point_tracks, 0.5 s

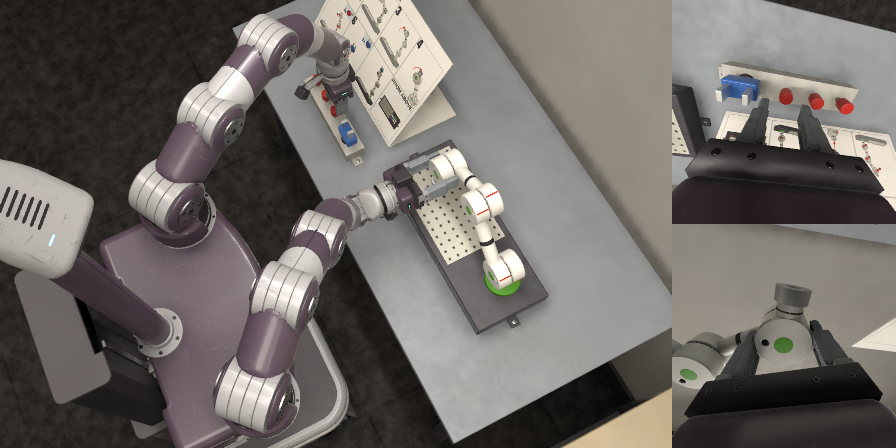R 232 -116 1552, 90 -42 11, -40 -69 60, 70. L 2 -294 1718, 5 34 94, -44 -84 33, 42. Base. Camera 1619, -5 -34 -94
0: (392.7, 192.1, 1.538)
1: (452.5, 182.9, 1.525)
2: (432.4, 156.1, 1.579)
10: (333.0, 73.2, 1.605)
11: (330.0, 90.1, 1.728)
12: (341.5, 110.3, 1.708)
base: (0.000, 0.000, 0.000)

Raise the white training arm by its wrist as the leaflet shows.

0: (399.0, 188.5, 1.463)
1: (460.5, 180.3, 1.463)
2: (441.8, 149.0, 1.490)
10: (332.7, 73.4, 1.604)
11: (329.7, 90.3, 1.727)
12: (341.2, 110.5, 1.706)
